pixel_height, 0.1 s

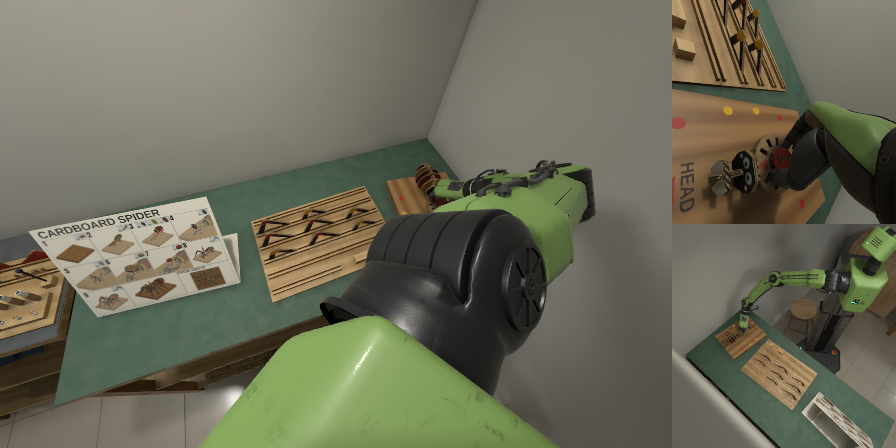R 357 719 534, 14 96 23, -84 -1 55, 19, tips 15 23 124, 15 69 125, 6 45 63, -11 43 55. Base. Head -52 58. Camera 813, 0 85 53, 100 0 0

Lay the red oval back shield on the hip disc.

R439202093500500500486t500499500i500499500m500500500r500500500 B500500500 E500500
